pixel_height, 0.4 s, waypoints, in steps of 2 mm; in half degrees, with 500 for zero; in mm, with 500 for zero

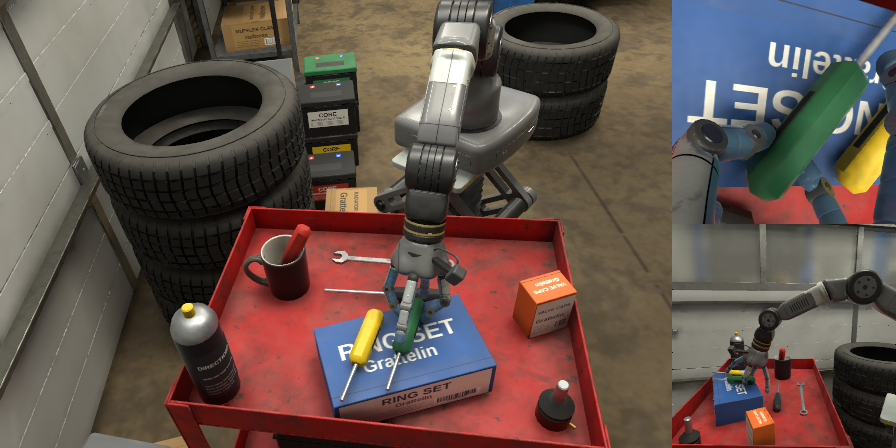R 63 662 530, -14 92 -36, -93 0 36, 20, tips 0 -16 122, 76 0 121, 0 17 122, -75 0 122. Camera 1545, -6 66 75, 100 8 0

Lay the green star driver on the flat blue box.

R412317436500500500485t500521487i500500500m500470479r499500500
